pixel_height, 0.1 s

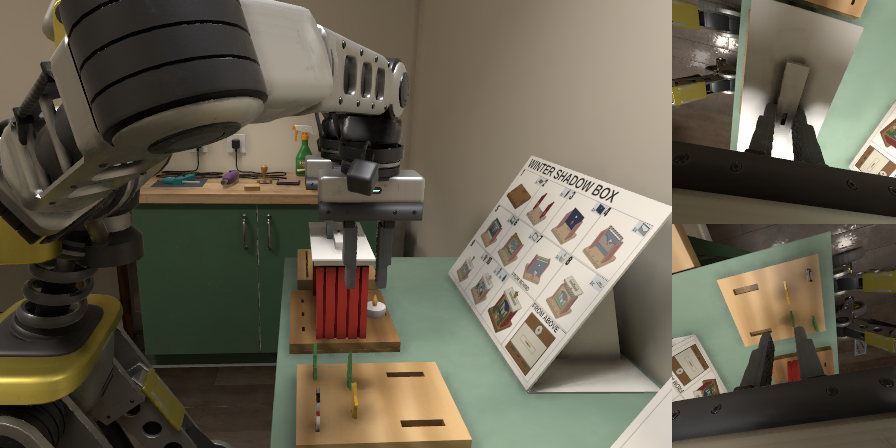R 39 219 528, 0 100 0, -100 0 -7, 24. L 10 241 772, 0 100 0, 100 0 8, 19. Base. Camera 409, 1 29 96, 100 -2 0

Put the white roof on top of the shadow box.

R364275190 L339231166501500502481
